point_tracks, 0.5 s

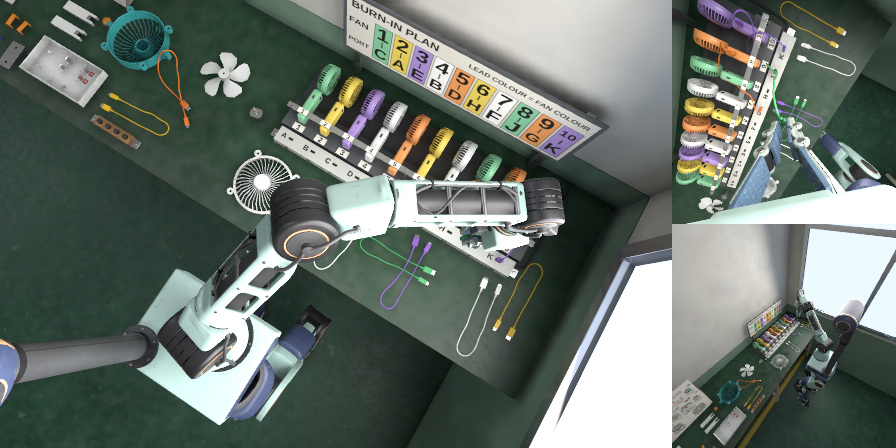R 280 24 961, -8 19 98, 12 98 -18, 11. Base. Camera 1232, -1 -20 -98
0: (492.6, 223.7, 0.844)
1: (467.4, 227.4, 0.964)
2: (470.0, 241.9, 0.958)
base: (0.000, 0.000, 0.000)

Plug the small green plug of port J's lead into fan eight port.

0: (487.0, 158.6, 0.856)
1: (496.1, 179.3, 0.960)
2: (493.3, 188.0, 0.957)
